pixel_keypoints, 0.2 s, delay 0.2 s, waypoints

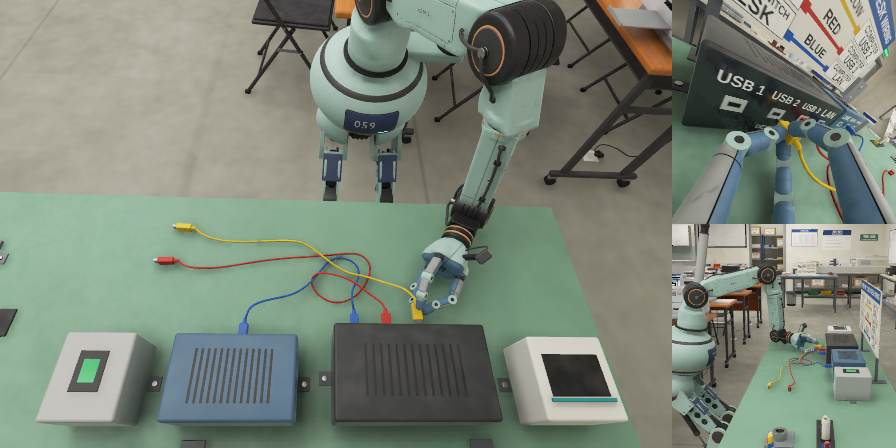R 165 156 697, -52 76 -40, -85 -49 17, 6, tips 0 -5 145, 13 7 146, -12 6 146. Base. Camera 713, 6 -53 -85

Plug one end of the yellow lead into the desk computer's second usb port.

R612555496592633493582624493t500501500i496499498m504498499 B500500500
